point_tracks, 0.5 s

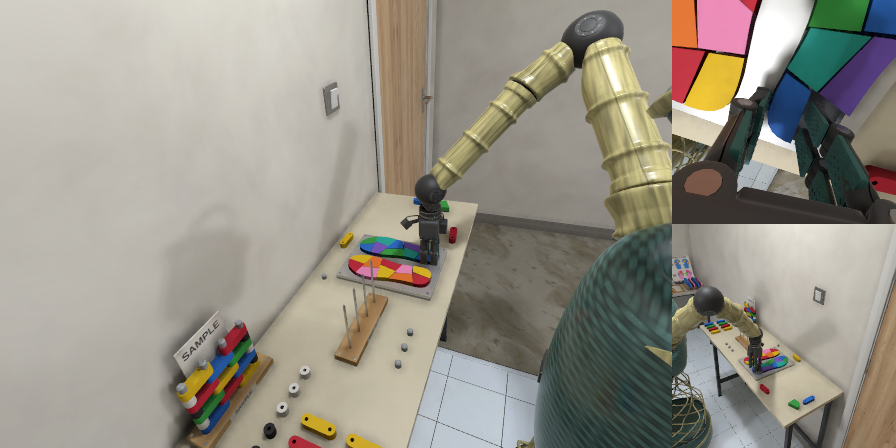R 296 97 1071, 14 84 53, 34 -54 77, 38. Base. Camera 730, -12 -84 -53
0: (429.1, 221.9, 1.007)
1: (427.6, 259.5, 1.048)
2: (429.9, 248.3, 1.093)
base: (0.000, 0.000, 0.000)

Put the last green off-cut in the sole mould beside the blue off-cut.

0: (433.7, 199.2, 1.058)
1: (431.8, 236.4, 1.098)
2: (434.1, 225.8, 1.146)
